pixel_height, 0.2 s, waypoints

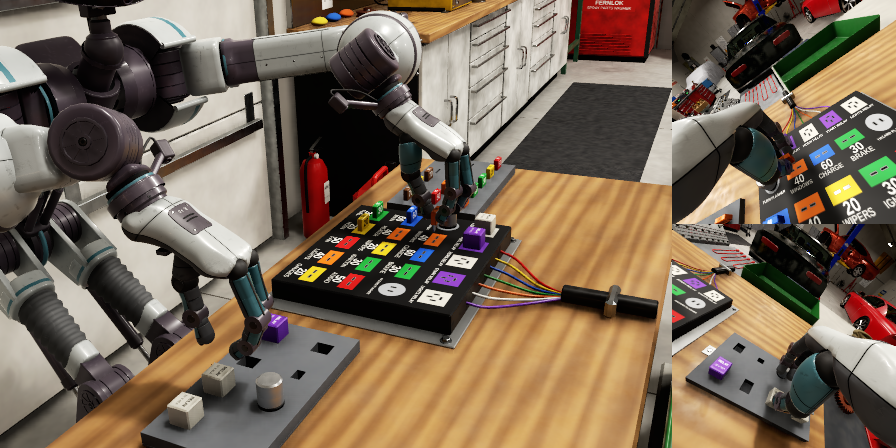R -146 437 721, 2 100 -1, 89 -3 -45, 32, tips 21 32 153, 34 84 155, 9 84 155. L 138 436 1069, 5 100 -2, -89 5 45, 4, tips 21 -47 153, 33 -72 154, 9 -71 154. Base. Camera 525, -2 39 92, 100 4 0

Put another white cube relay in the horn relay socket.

R215347073500500500499t500500500i500500500m500500500 L435211084499500500496t501486495i499507497m499507497 B500500500
